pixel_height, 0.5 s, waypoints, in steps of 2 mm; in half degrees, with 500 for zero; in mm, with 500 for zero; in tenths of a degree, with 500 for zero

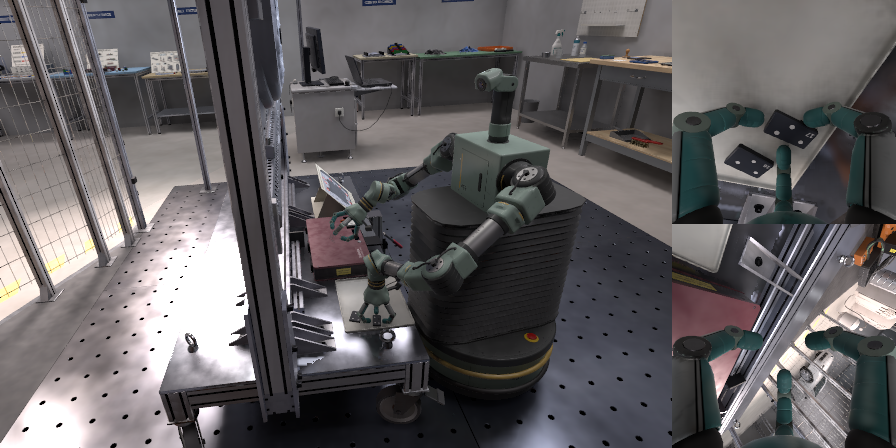R -35 751 1426, -74 64 -19, -64 -76 -8, 51, tips 0 -34 134, 29 17 134, -28 17 134. L 103 965 1160, 0 100 0, 83 0 -56, 47, tips 0 32 133, 28 -16 133, -27 -16 132. Base. Camera 1306, -2 44 90, 100 4 0

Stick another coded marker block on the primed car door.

R335233278500500500500 L375318170500500500484t500491499i493504499m507505500
